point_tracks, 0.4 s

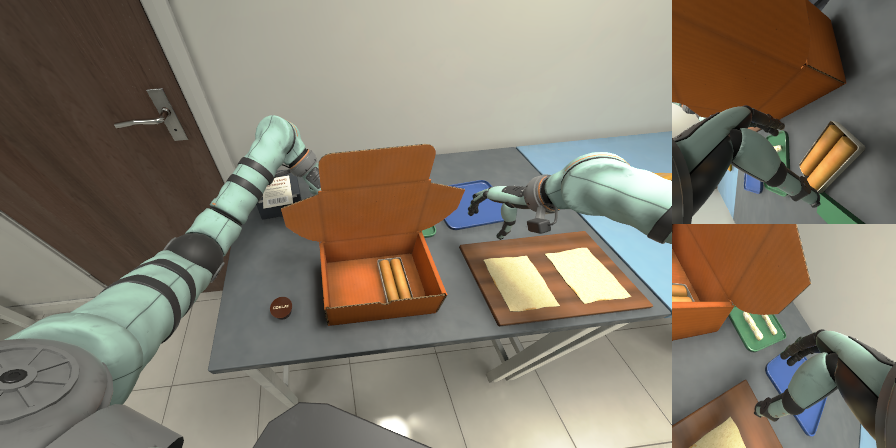R 317 -4 572, 2 65 76, -45 -67 59, 62, tips 13 2 105, 17 76 105, 3 76 105. L -7 -46 663, 29 41 86, -70 -52 49, 81, tips 13 9 104, 18 -88 105, 4 -88 105. Base. Head 20 42. Camera 1362, -5 -65 -75
0: (512.5, 176.9, 0.481)
1: (501.3, 234.7, 0.548)
2: (471.1, 208.8, 0.596)
3: (0.013, 0.002, 0.105)
4: (0.017, 0.076, 0.105)
5: (0.003, 0.076, 0.105)
10: (314.5, 176.8, 0.560)
11: (318.3, 194.6, 0.688)
12: (347.0, 214.6, 0.639)
13: (0.013, 0.009, 0.104)
14: (0.018, -0.088, 0.105)
15: (0.004, -0.088, 0.105)
base: (0.000, 0.000, 0.000)
head: (0.348, 0.732)

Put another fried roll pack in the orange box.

0: (512.2, 176.9, 0.481)
1: (501.1, 234.7, 0.549)
2: (470.8, 208.7, 0.597)
5: (0.003, 0.077, 0.105)
10: (312.9, 178.9, 0.561)
11: (318.8, 195.8, 0.689)
12: (346.3, 216.7, 0.638)
13: (0.013, 0.010, 0.104)
15: (0.003, -0.088, 0.105)
head: (0.347, 0.730)
